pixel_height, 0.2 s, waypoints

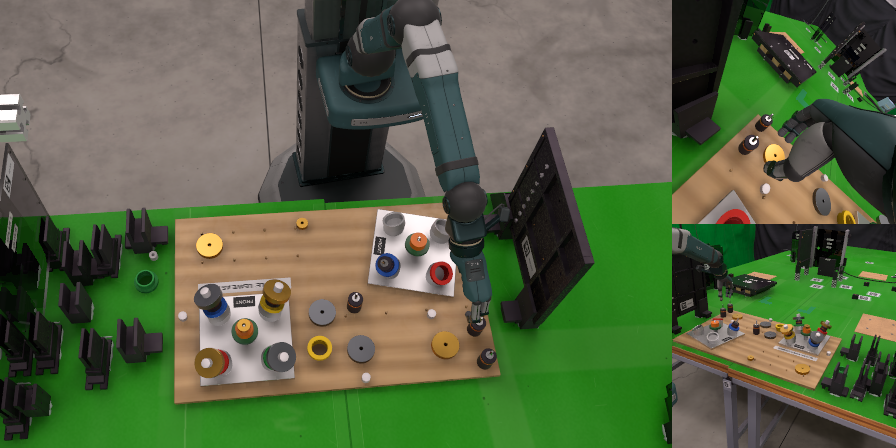R 341 1308 551, 6 100 3, 19 2 -98, 44, tips 15 17 124, 21 76 125, 4 76 125. Base. Camera 1448, 5 88 48, 100 -6 0

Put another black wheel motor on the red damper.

R484306128495487504499t500500500i500500500m500500500 B500500500
